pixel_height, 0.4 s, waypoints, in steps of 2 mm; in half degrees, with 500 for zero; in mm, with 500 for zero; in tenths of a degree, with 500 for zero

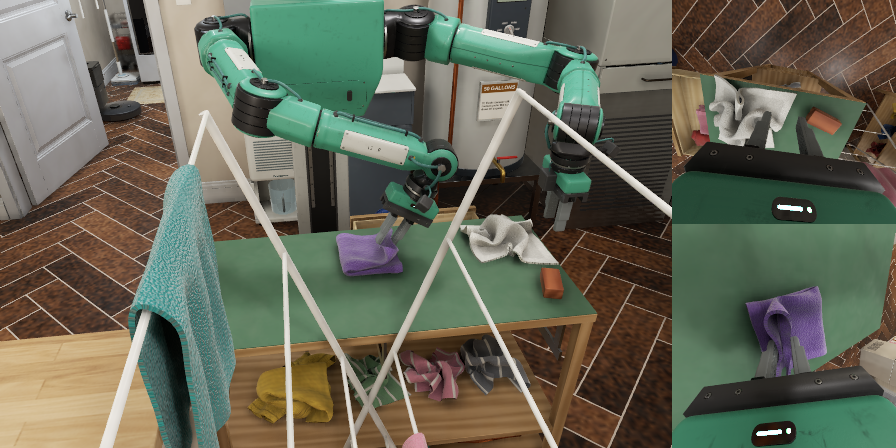R 85 644 970, -49 87 -6, -87 -50 -6, 20. L 425 584 941, -1 100 5, 8 5 -100, 38. Base. Camera 1531, -2 53 85, 100 4 0

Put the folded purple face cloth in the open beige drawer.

R387238444501500492515 L554218473 B500500500
